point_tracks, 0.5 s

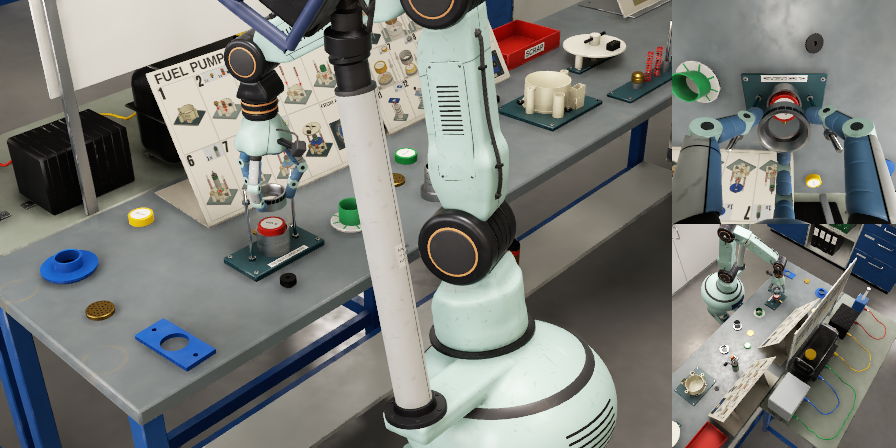R -114 -51 1634, 5 86 51, -97 17 -18, 53, tips 0 -35 146, 30 17 146, -30 17 146. Base. Camera 910, -5 -86 -51
0: (261.2, 129.1, 1.573)
1: (288.7, 189.7, 1.641)
2: (246.6, 196.7, 1.628)
3: (0.000, -0.035, 0.146)
4: (0.030, 0.017, 0.146)
5: (-0.030, 0.017, 0.146)
base: (0.000, 0.000, 0.000)

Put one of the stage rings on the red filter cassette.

0: (262.3, 140.8, 1.583)
1: (285.3, 201.2, 1.651)
2: (251.8, 206.7, 1.640)
3: (0.000, -0.027, 0.145)
4: (0.020, 0.012, 0.144)
5: (-0.021, 0.011, 0.144)
